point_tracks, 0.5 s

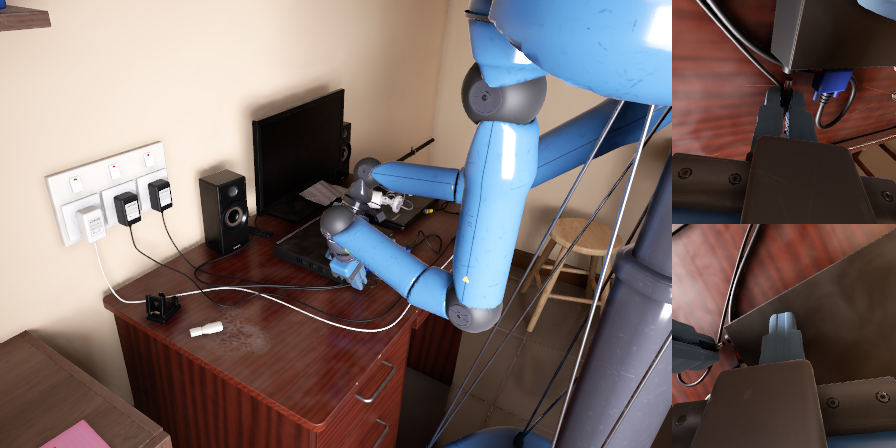R -9 76 1237, -40 90 18, -59 -40 70, 0. L 55 139 1189, 23 63 74, 53 -72 45, 9. Base. Camera 708, 3 -88 -48
0: (350.7, 210.2, 1.215)
1: (333.8, 255.2, 1.230)
2: (329.1, 251.6, 1.244)
10: (347.5, 251.2, 1.100)
11: (360.8, 275.9, 1.195)
12: (354.7, 285.0, 1.183)
base: (0.000, 0.000, 0.000)

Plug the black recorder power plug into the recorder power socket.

0: (350.6, 212.7, 1.219)
1: (334.0, 257.6, 1.234)
2: (329.4, 254.0, 1.248)
10: (344.9, 251.0, 1.102)
11: (357.6, 277.0, 1.195)
12: (353.3, 283.4, 1.186)
